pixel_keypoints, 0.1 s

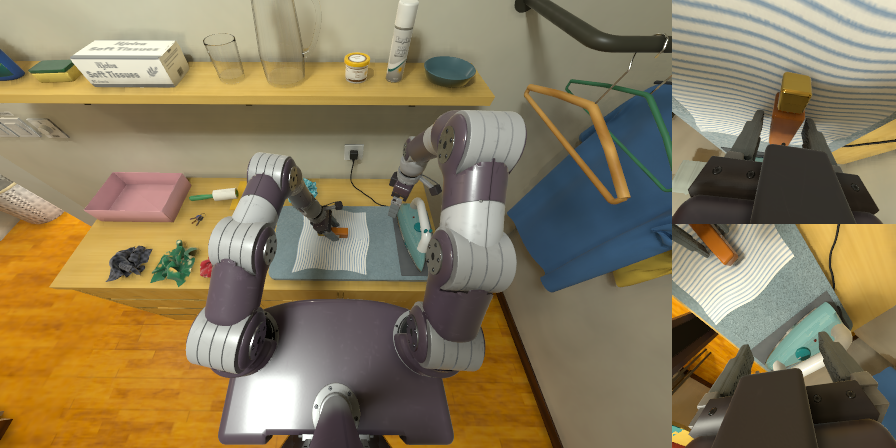R 214 -71 769, 0 54 84, 50 -73 47, 94. L -3 31 912, 48 48 73, 4 -85 53, 56. Base. Head 0 57. Camera 1722, 0 -54 -84

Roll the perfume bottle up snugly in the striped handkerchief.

R570431500 L483486496 B500500500
